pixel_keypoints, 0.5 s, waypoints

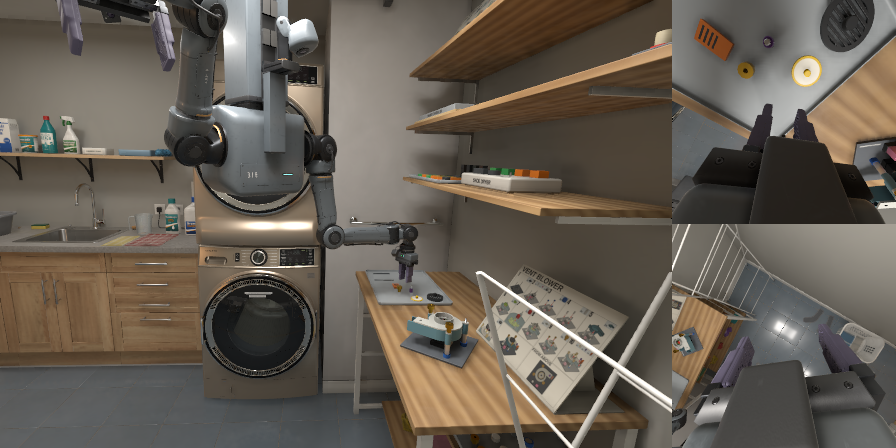R -276 -228 452, 27 95 -13, -72 11 -68, 94. L 310 243 1547, -3 98 19, 53 17 -83, 33. Base. Camera 1515, 3 -98 -19

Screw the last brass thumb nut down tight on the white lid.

R273132500 L565545553567584553559578552 B500500500
